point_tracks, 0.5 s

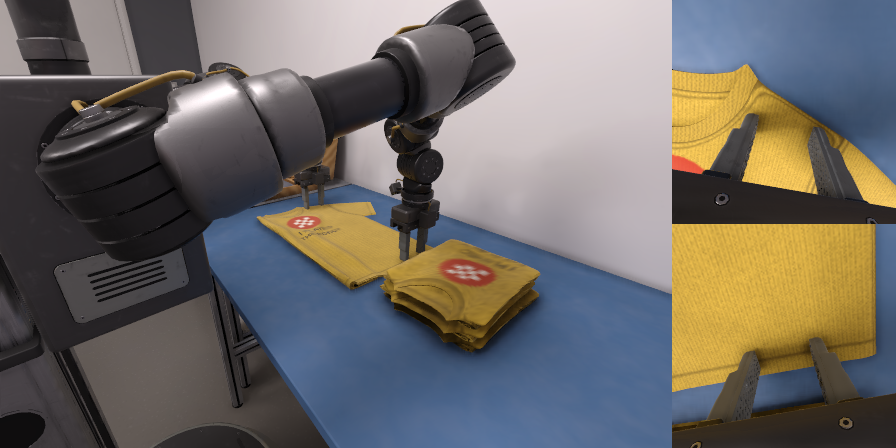R 180 66 753, 3 92 40, 80 -26 54, 46. L -74 -69 1079, 3 92 40, 81 -26 53, 46. Base. Camera 382, -2 -92 -40
0: (415.3, 202.7, 0.705)
1: (401.8, 255.3, 0.735)
2: (420.9, 246.8, 0.770)
10: (310.9, 167.4, 1.031)
11: (321.1, 200.4, 1.097)
12: (304.5, 204.8, 1.062)
base: (0.000, 0.000, 0.000)

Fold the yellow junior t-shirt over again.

0: (414.8, 205.5, 0.708)
1: (401.4, 257.8, 0.738)
2: (420.4, 249.2, 0.773)
10: (311.0, 169.4, 1.034)
11: (321.1, 202.2, 1.100)
12: (304.6, 206.7, 1.064)
